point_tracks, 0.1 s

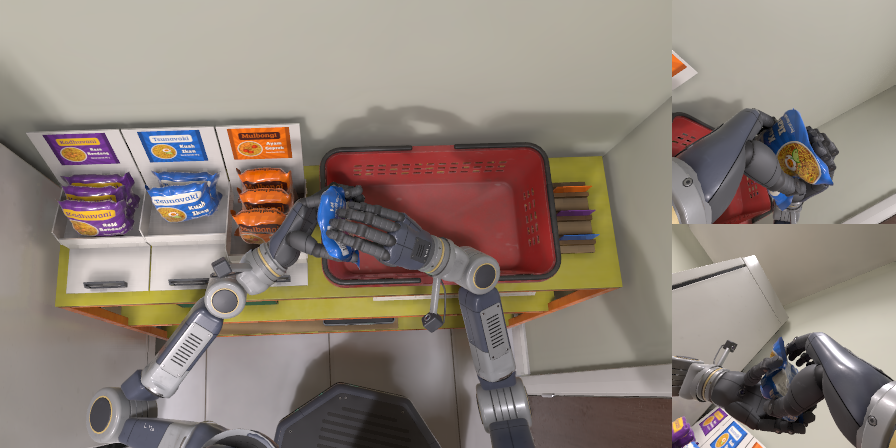R 8 16 938, -94 -29 18, -15 -12 -98, 76, tips 16 0 124, 21 91 126, 4 91 125, -13 87 121, -28 88 109. L 25 -2 944, 96 1 -29, -7 98 -19, 83, tips 16 6 124, 21 -96 127, 4 -88 125, -13 -90 122, -28 -91 109. Base. Camera 2061, 0 -26 -96
0: (416.4, 257.0, 0.916)
1: (344.6, 236.8, 0.985)
2: (335.4, 230.0, 0.891)
3: (0.016, 0.000, 0.124)
4: (0.021, 0.091, 0.126)
5: (0.004, 0.091, 0.125)
6: (-0.013, 0.087, 0.121)
7: (-0.028, 0.088, 0.109)
10: (278.3, 221.3, 0.979)
11: (349.0, 255.4, 0.934)
12: (353.3, 189.2, 0.954)
13: (0.016, 0.006, 0.124)
14: (0.021, -0.096, 0.127)
15: (0.004, -0.088, 0.125)
16: (-0.013, -0.090, 0.122)
17: (-0.028, -0.091, 0.109)
base: (0.000, 0.000, 0.000)

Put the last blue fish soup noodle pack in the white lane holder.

0: (417.9, 257.4, 0.916)
1: (346.5, 237.5, 0.991)
2: (336.2, 229.8, 0.884)
3: (0.015, -0.009, 0.123)
4: (0.021, 0.102, 0.125)
5: (0.004, 0.102, 0.124)
6: (-0.013, 0.101, 0.121)
7: (-0.028, 0.100, 0.105)
10: (278.3, 221.4, 0.980)
11: (349.0, 254.6, 0.935)
12: (353.2, 190.2, 0.954)
13: (0.015, 0.003, 0.125)
14: (0.021, -0.099, 0.126)
16: (-0.013, -0.089, 0.122)
17: (-0.027, -0.092, 0.109)
